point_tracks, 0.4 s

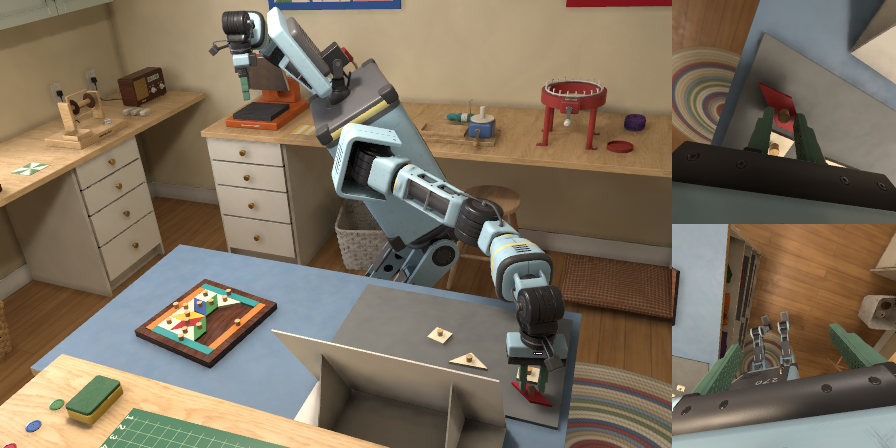R -282 -422 1904, 8 87 48, -11 -47 87, 110. L 411 337 1259, 8 87 48, -99 0 17, 26. Base. Camera 971, -8 -87 -48
0: (239.9, 51.6, 1.847)
1: (245.5, 95.8, 1.848)
2: (246.2, 84.4, 1.961)
10: (535.8, 339.0, 1.202)
11: (519.7, 383.3, 1.263)
12: (542.8, 384.4, 1.255)
base: (0.000, 0.000, 0.000)

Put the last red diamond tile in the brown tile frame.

0: (240.0, 51.5, 1.847)
1: (245.5, 95.6, 1.847)
2: (246.2, 84.2, 1.961)
10: (535.9, 342.5, 1.206)
11: (519.8, 386.5, 1.267)
12: (542.8, 387.6, 1.259)
